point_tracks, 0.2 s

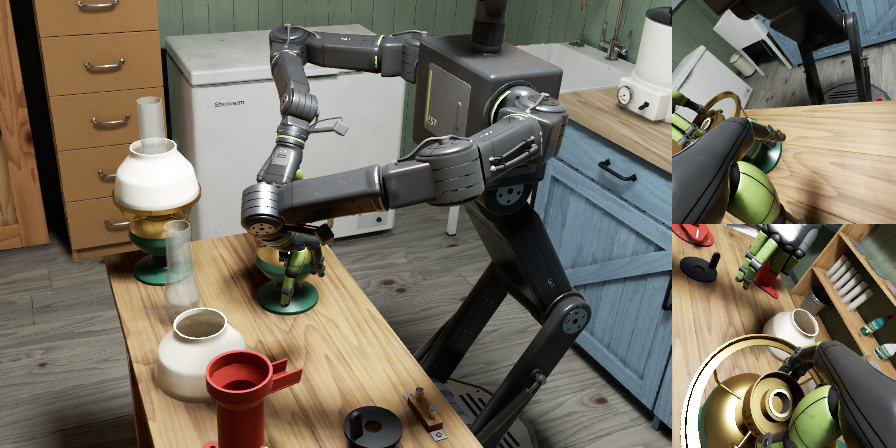R -100 -21 1561, 1 88 47, -38 44 -81, 66, tips 16 4 125, 24 85 125, 6 85 125, -10 43 56, -22 41 51. L -61 108 1349, -3 88 48, -45 42 -79, 96, tips 15 12 123, 24 -104 125, 7 -106 126, -10 -40 66, -21 -39 60. Base. Camera 939, 4 -88 -48
0: (284.0, 159.3, 1.505)
1: (295.2, 204.0, 1.596)
2: (277.2, 222.0, 1.526)
3: (0.016, 0.004, 0.125)
4: (0.024, 0.085, 0.125)
5: (0.006, 0.085, 0.125)
6: (-0.010, 0.043, 0.056)
7: (-0.022, 0.041, 0.051)
10: (301.8, 224.5, 1.291)
11: (284.6, 299.6, 1.303)
12: (316.4, 268.4, 1.395)
13: (0.015, 0.012, 0.123)
14: (0.024, -0.104, 0.125)
15: (0.007, -0.106, 0.126)
16: (-0.010, -0.040, 0.066)
17: (-0.021, -0.039, 0.060)
base: (0.000, 0.000, 0.000)

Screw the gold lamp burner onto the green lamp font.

0: (283.2, 160.1, 1.505)
1: (293.2, 206.1, 1.592)
2: (278.3, 221.1, 1.534)
3: (0.017, 0.048, 0.117)
4: (0.022, 0.064, 0.123)
5: (0.006, 0.065, 0.121)
7: (-0.021, 0.041, 0.052)
10: (301.6, 224.6, 1.291)
11: (284.4, 299.7, 1.303)
12: (316.2, 268.5, 1.395)
13: (0.015, 0.012, 0.124)
14: (0.024, -0.106, 0.125)
